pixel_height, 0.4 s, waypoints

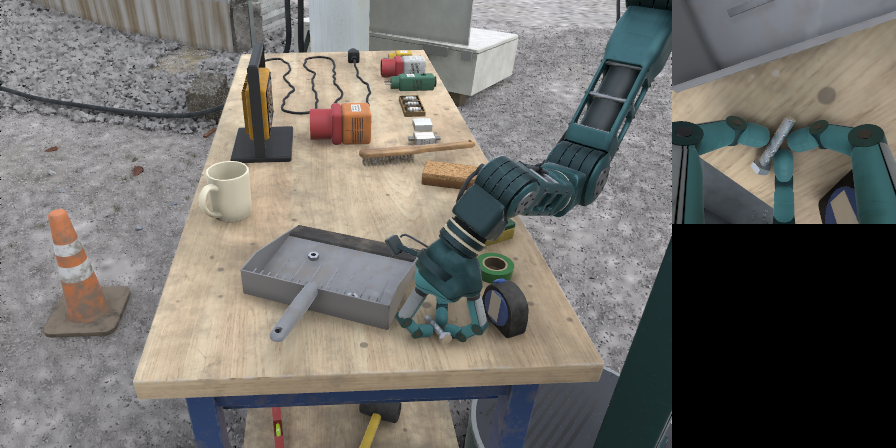R 149 601 628, -1 100 1, 93 0 37, 17, tips 0 -24 135, 12 7 135, -11 7 135. Camera 598, -1 55 84, 100 1 0

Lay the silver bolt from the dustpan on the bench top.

R442318022500500500562t500467518i527516517m472516515
